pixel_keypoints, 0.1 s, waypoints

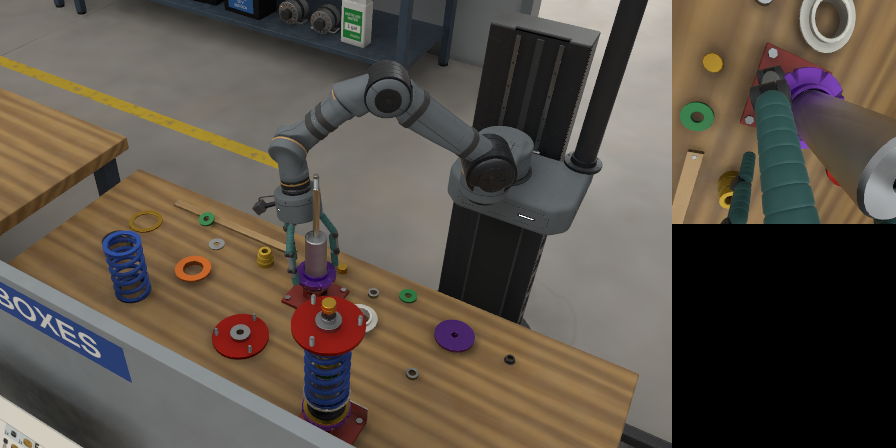R -63 98 1553, 11 87 48, 58 34 -75, 107. Base. Camera 1159, 2 -76 -65

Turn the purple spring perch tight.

R475490505472542506481580499 B500500500
